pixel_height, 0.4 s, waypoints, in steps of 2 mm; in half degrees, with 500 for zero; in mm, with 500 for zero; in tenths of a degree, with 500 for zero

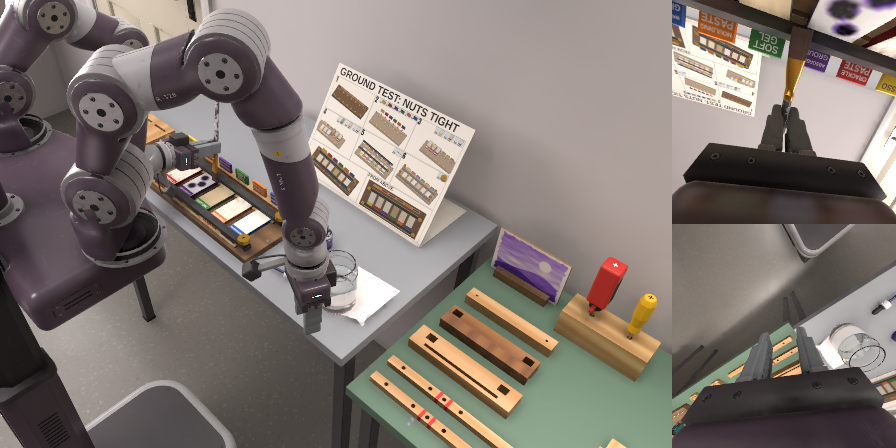R -31 826 663, 0 100 0, -35 0 94, 36. L -284 878 1232, 71 24 66, -70 11 71, 11. Base. Camera 1828, 1 68 74, 100 -2 0

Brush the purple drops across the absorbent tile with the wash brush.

R307316501500500500500 L213147472500500500490 B500500500
